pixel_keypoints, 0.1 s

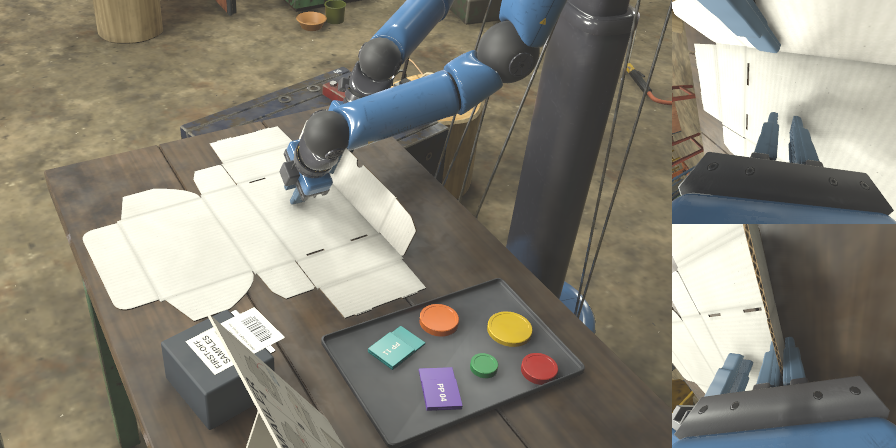R -4 -112 1566, -37 83 42, 80 6 59, 7. L -74 -60 1505, -27 37 89, 37 89 -26, 19. Base. Camera 904, 3 -79 -62

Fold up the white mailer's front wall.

R520328502493410504502412501 L476390489464450490455418490 B500500500
